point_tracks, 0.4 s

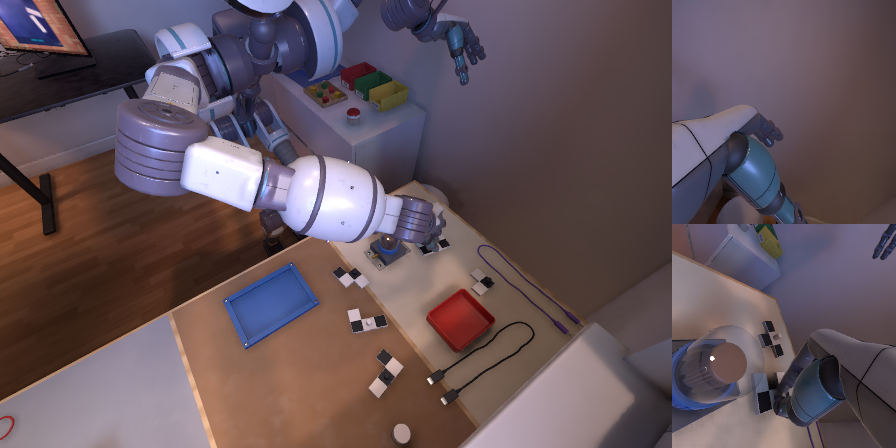R 264 45 831, 44 65 62, 36 -76 54, 0, tips 21 42 153, 24 69 156, 9 54 84. L 358 -418 829, 60 71 36, -50 69 -53, 119, tips 21 14 152, 30 -130 154, 6 -130 154. Base. Camera 720, -3 -62 -78
0: (422.3, 209.6, 0.756)
1: (433.5, 243.0, 0.826)
2: (434.9, 237.1, 0.836)
3: (0.021, 0.042, 0.153)
4: (0.024, 0.069, 0.156)
5: (0.009, 0.054, 0.084)
10: (448.7, 22.7, 0.785)
11: (462.7, 77.0, 0.792)
12: (476.8, 54.8, 0.865)
13: (0.021, 0.014, 0.152)
14: (0.030, -0.130, 0.154)
15: (0.006, -0.130, 0.154)
base: (0.000, 0.000, 0.000)

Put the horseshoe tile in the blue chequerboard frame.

0: (424.0, 204.7, 0.742)
1: (435.3, 239.2, 0.812)
2: (436.7, 233.2, 0.822)
3: (0.022, 0.050, 0.151)
4: (0.026, 0.062, 0.153)
5: (0.009, 0.055, 0.080)
10: (448.6, 22.6, 0.786)
11: (462.6, 76.8, 0.792)
12: (476.7, 54.7, 0.865)
